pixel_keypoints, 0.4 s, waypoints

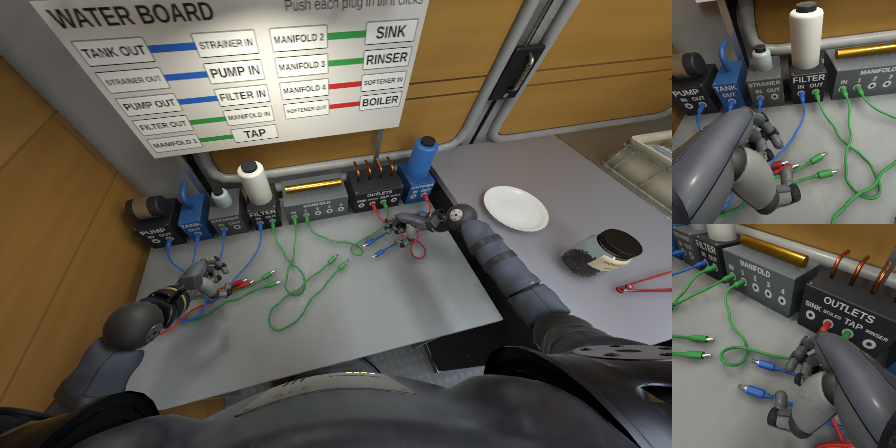R 185 50 746, -43 71 55, -52 -70 50, 14, tips 17 27 106, 17 68 107, 7 43 74, -10 40 66, -22 39 59. L -272 142 576, 45 33 83, 45 73 -52, 14, tips 17 -27 106, 17 -67 108, 7 -43 75, -10 -40 66, -22 -39 59. Base. Head -6 54. Camera 702, 0 -58 -81

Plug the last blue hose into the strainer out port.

R563501547547545539540531544t499499500i500499500m500500500r500500500l500500500 L347571500395591497393570504t500500500i500501500m500500500r500500500l500500500 B500500500
